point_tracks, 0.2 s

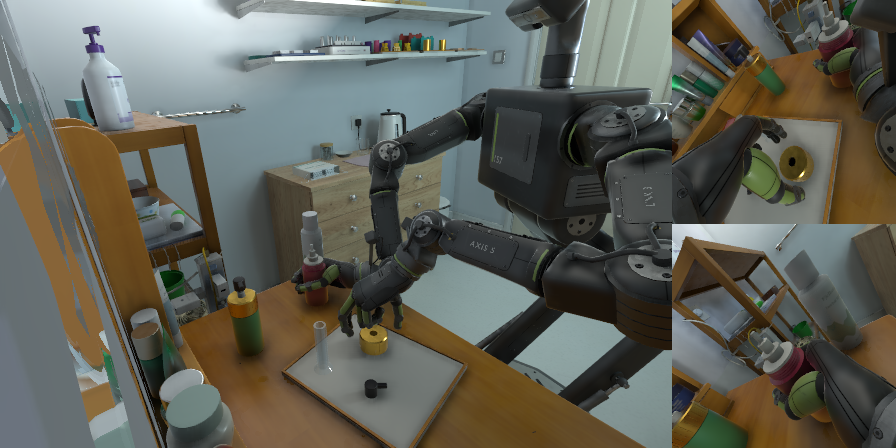R -86 141 833, -87 40 -29, -44 -33 84, 9, tips 15 32 122, 20 62 123, 5 50 123, -12 56 119, -27 73 109. L 72 195 689, 6 92 39, 100 -7 3, 77, tips 15 -1 124, 24 -93 125, 6 -93 126, -10 -40 66, -21 -39 60. Base. Camera 510, -5 -92 -39
0: (342.5, 261.3, 0.869)
1: (300.3, 286.4, 0.821)
2: (295.9, 280.5, 0.845)
3: (0.015, 0.032, 0.122)
4: (0.020, 0.062, 0.123)
5: (0.005, 0.050, 0.123)
6: (-0.012, 0.056, 0.119)
7: (-0.027, 0.073, 0.109)
10: (371.4, 270.3, 0.642)
11: (397.4, 322.1, 0.691)
12: (347.4, 326.3, 0.688)
13: (0.015, -0.001, 0.124)
14: (0.024, -0.093, 0.125)
15: (0.006, -0.093, 0.126)
16: (-0.010, -0.040, 0.066)
17: (-0.021, -0.039, 0.060)
base: (0.000, 0.000, 0.000)

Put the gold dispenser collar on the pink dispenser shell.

0: (342.4, 261.1, 0.869)
1: (299.5, 285.4, 0.825)
2: (296.5, 281.3, 0.842)
3: (0.016, 0.053, 0.115)
4: (0.020, 0.055, 0.122)
5: (0.005, 0.048, 0.122)
6: (-0.012, 0.053, 0.118)
7: (-0.027, 0.070, 0.109)
10: (371.6, 277.8, 0.649)
11: (395.3, 328.8, 0.697)
12: (349.6, 332.6, 0.694)
13: (0.015, -0.006, 0.124)
14: (0.024, -0.088, 0.125)
15: (0.006, -0.088, 0.126)
17: (-0.022, -0.039, 0.059)
